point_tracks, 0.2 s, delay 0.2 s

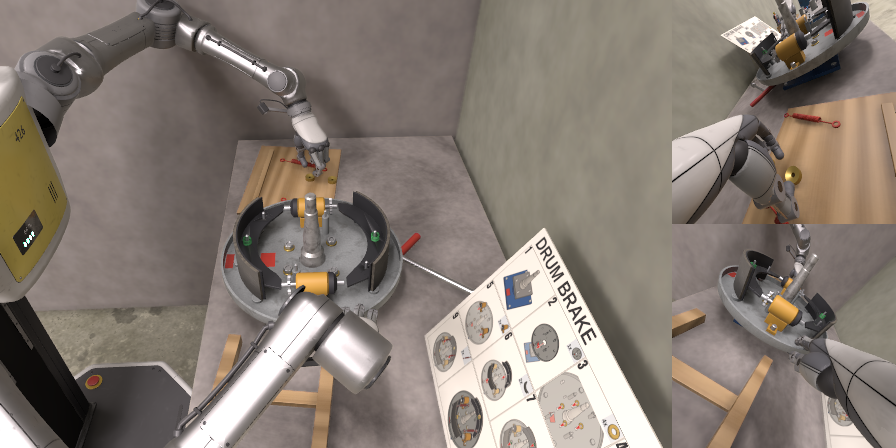R 19 242 831, 0 76 65, 11 -65 75, 40, tips 31 105 101, 29 155 105, 5 167 109, -19 156 105. L -69 -144 1344, -1 76 65, -60 -52 60, 21, tips 15 -25 122, 17 -76 123, 7 -47 81, -11 -44 71. Base. Camera 804, 0 -76 -65
0: (347.8, 323.6, 0.753)
1: (344.6, 385.0, 0.808)
2: (348.1, 353.6, 0.853)
3: (0.031, 0.105, 0.101)
4: (0.029, 0.155, 0.105)
5: (0.005, 0.167, 0.109)
6: (-0.019, 0.156, 0.105)
10: (307.9, 130.0, 1.266)
11: (304.8, 165.9, 1.356)
12: (313.5, 172.8, 1.332)
13: (0.015, -0.025, 0.122)
14: (0.017, -0.076, 0.123)
15: (0.007, -0.047, 0.081)
16: (-0.011, -0.044, 0.071)
base: (0.000, 0.000, 0.000)

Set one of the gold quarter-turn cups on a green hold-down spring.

0: (347.7, 323.7, 0.753)
1: (344.5, 384.8, 0.809)
2: (347.9, 354.3, 0.853)
5: (0.005, 0.164, 0.112)
6: (-0.019, 0.156, 0.106)
10: (307.8, 138.8, 1.283)
11: (305.0, 173.8, 1.373)
12: (313.5, 180.7, 1.349)
15: (0.007, -0.048, 0.080)
